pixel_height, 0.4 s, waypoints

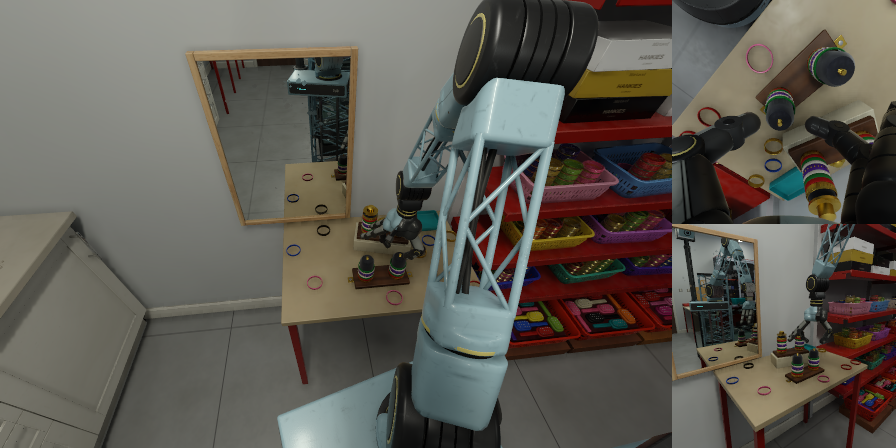R 208 770 643, -1 100 1, -77 -1 64, 51, tips 0 -39 167, 30 121 160, 0 35 169, -30 123 159. Base. Camera 955, 0 71 71, 100 0 0

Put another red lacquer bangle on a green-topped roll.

R443258157500502500505t500497498i500500499m500504499r500501498
